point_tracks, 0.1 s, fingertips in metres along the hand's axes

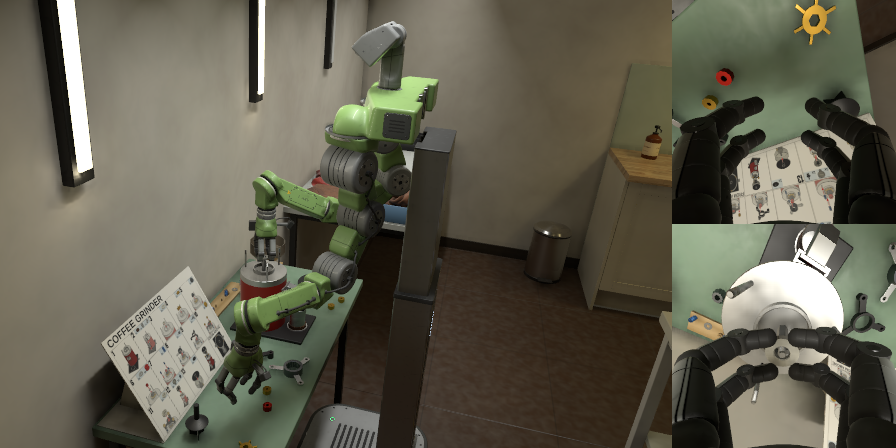R -234 113 1831, -10 92 39, 26 40 -88, 9, tips 19 -13 130, 18 11 129, -18 11 130, -18 -14 131. L -247 420 1431, -21 83 52, -70 24 -67, 38, tips 19 27 146, 18 -27 147, -18 -27 147, -18 26 147. Base. Camera 1811, 7 -92 -40
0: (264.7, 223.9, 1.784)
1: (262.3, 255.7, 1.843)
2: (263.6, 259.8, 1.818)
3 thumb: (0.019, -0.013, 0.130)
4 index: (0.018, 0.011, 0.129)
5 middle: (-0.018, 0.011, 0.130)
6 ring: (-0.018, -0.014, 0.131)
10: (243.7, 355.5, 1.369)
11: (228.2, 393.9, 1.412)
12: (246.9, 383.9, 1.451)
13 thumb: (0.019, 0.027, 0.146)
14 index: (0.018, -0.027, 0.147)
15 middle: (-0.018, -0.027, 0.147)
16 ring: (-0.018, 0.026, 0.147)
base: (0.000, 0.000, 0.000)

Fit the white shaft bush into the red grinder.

0: (264.7, 226.7, 1.788)
1: (262.4, 258.9, 1.844)
2: (263.3, 261.8, 1.826)
3 thumb: (0.018, -0.011, 0.128)
4 index: (0.018, 0.008, 0.128)
5 middle: (-0.018, 0.008, 0.128)
6 ring: (-0.018, -0.008, 0.127)
10: (243.7, 355.5, 1.369)
11: (228.1, 393.9, 1.412)
12: (246.9, 383.8, 1.451)
16 ring: (-0.018, 0.027, 0.147)
